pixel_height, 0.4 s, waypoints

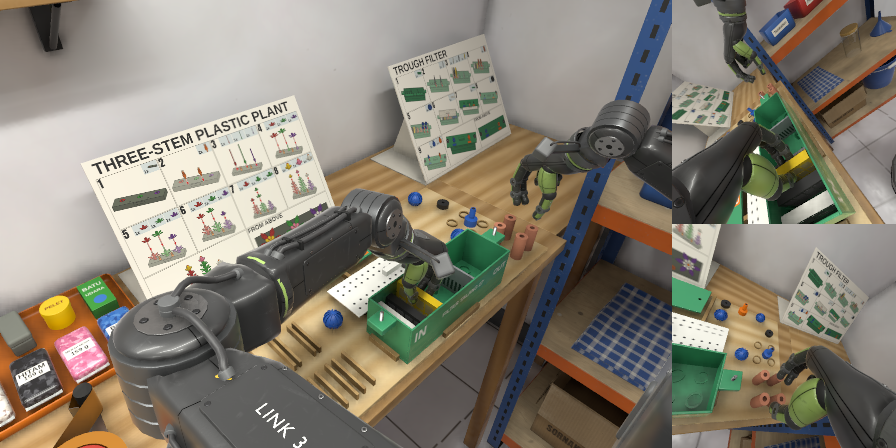R 357 478 701, 0 100 0, -29 0 96, 32, tips 15 23 125, 24 71 125, 6 70 126, -10 40 66, -22 39 59. L 135 527 528, 2 100 2, -74 3 -67, 13, tips 15 -32 124, 24 -60 126, 6 -60 126, -10 -42 56, -22 -42 51. Base. Camera 614, 0 60 80, 100 0 0

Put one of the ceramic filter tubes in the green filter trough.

R525220098500527499501t500500500i500501500m500500500r500500500l500500500 L400287135500500500507t500502500i500497500m500495500r500502505l501501503 B500500500
